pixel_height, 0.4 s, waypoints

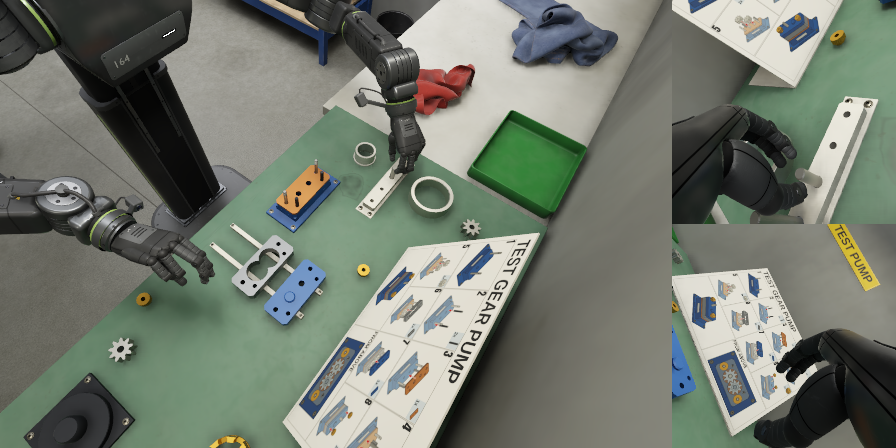R -205 524 178, 48 72 -49, 82 -57 -4, 48, tips 12 9 104, 20 70 105, 5 70 105, -9 34 56, -18 33 50. L 165 619 490, 0 100 0, -39 0 92, 22, tips 13 -22 104, 20 -57 105, 6 -57 105, -8 -34 55, -18 -33 50. Base. Camera 690, 4 88 47, 100 -4 0

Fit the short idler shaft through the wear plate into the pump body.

R192276166500500500499t500500500i500500500m500500500r500500499l501500500 L393168050500500500499t500500500i500500499r500500500l500500500 B500500500
